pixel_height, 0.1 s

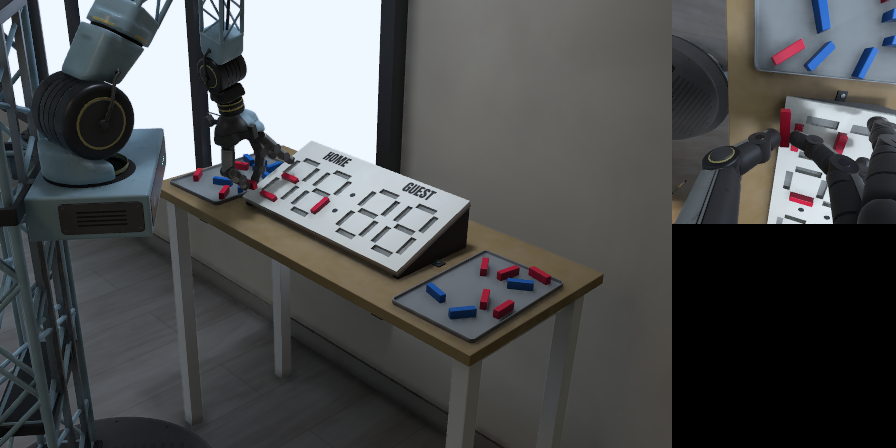R -200 734 1801, 17 98 12, 65 -20 73, 10, tips 0 -17 176, 30 111 167, 0 17 178, -30 112 168. Base. Camera 822, 0 43 90, 100 -1 0

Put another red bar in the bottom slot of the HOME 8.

R258180089503503495490t500504498i500500500m500494497r500504496 B500500500
